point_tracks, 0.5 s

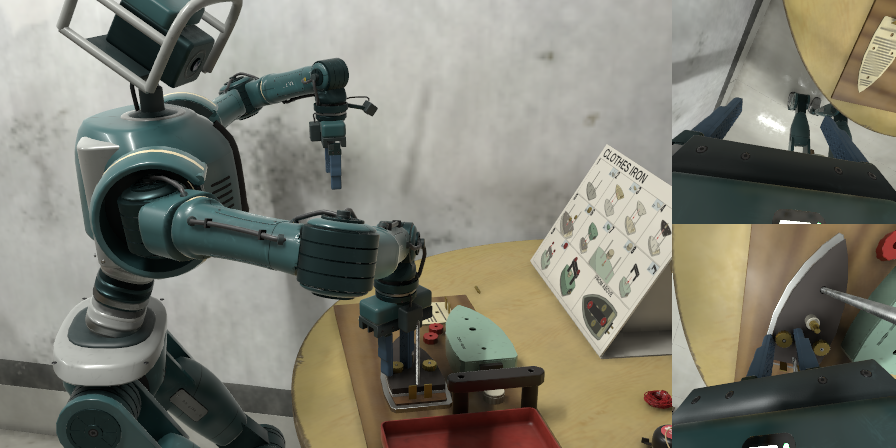R 96 222 1222, 3 94 35, 81 -23 54, 28. L -6 -103 1602, 3 94 35, 10 35 -93, 110. Base. Camera 1467, -4 -94 -35
0: (395.0, 294.1, 1.181)
1: (383.5, 367.2, 1.209)
2: (406.9, 357.3, 1.235)
10: (330.2, 117.3, 1.559)
11: (335.5, 183.1, 1.541)
12: (329.2, 165.2, 1.662)
base: (0.000, 0.000, 0.000)

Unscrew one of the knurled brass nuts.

0: (394.8, 294.1, 1.181)
1: (389.0, 362.0, 1.223)
2: (401.7, 362.2, 1.222)
10: (330.2, 117.6, 1.560)
11: (335.4, 183.4, 1.541)
12: (329.2, 165.5, 1.662)
